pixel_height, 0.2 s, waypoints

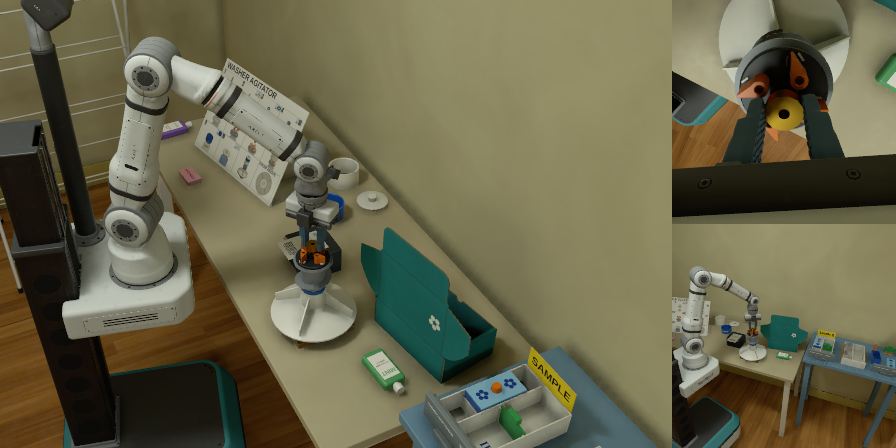R -42 1163 1384, 0 100 0, 89 0 -45, 29. Base. Camera 1409, 1 62 78, 100 -1 0

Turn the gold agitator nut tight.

R311242246500563500489 B500500500
